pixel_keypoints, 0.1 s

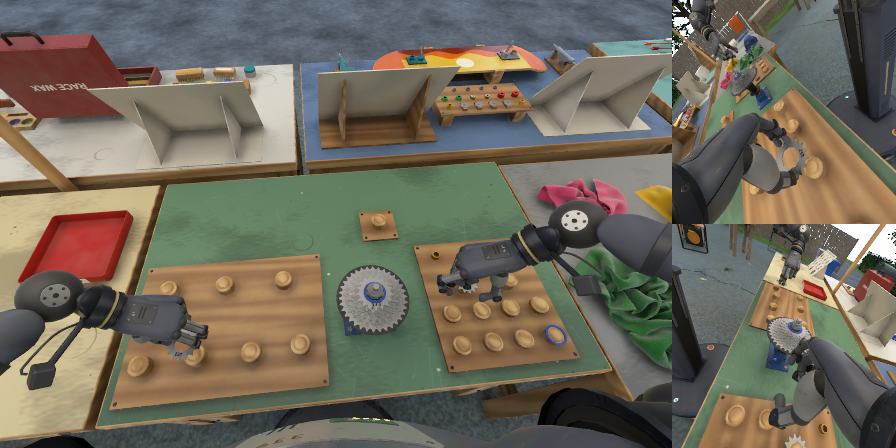R 245 142 578, -9 76 65, -99 -15 5, 30, tips 16 16 107, 16 78 108, 6 44 74, -10 40 66, -21 39 59. L -299 225 583, 2 58 82, -100 3 1, 43, tips 15 -19 124, 24 -75 125, 6 -78 126, -11 -43 56, -22 -42 51. Base. Head -5 55. Camera 720, 0 -57 -82

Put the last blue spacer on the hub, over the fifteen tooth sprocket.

R676558527659622523636616524t500500501i500500500m500500500r500501499l500501500 L339628486356661488381658489t501486498i499505499m500508498r500500500l500500500 B500500500
